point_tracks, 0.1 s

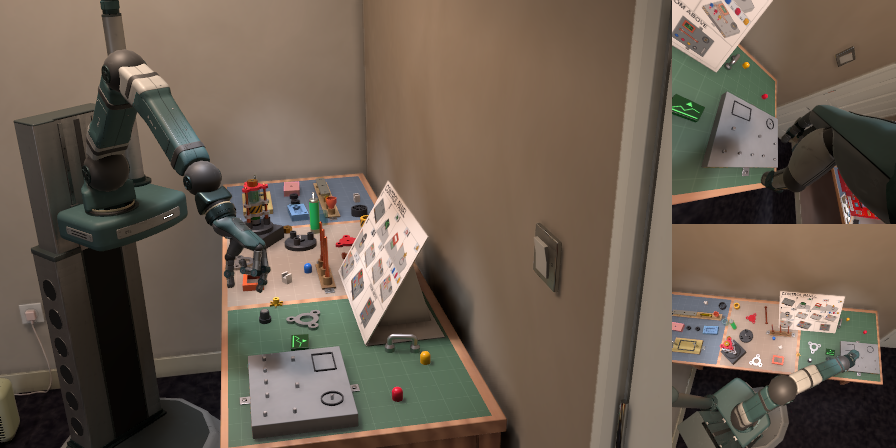R -186 122 1516, -7 100 5, 89 9 -45, 35, tips 15 13 124, 15 81 125, 6 43 74. Base. Camera 867, -4 -93 -36
0: (248.3, 224.3, 1.509)
1: (233.2, 280.9, 1.528)
2: (255.5, 284.3, 1.503)
3: (0.015, 0.013, 0.124)
4: (0.015, 0.081, 0.125)
5: (0.006, 0.043, 0.074)
base: (0.000, 0.000, 0.000)

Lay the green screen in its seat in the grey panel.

0: (268.1, 232.4, 1.560)
1: (253.2, 288.5, 1.565)
2: (277.3, 290.2, 1.548)
4: (0.016, 0.081, 0.125)
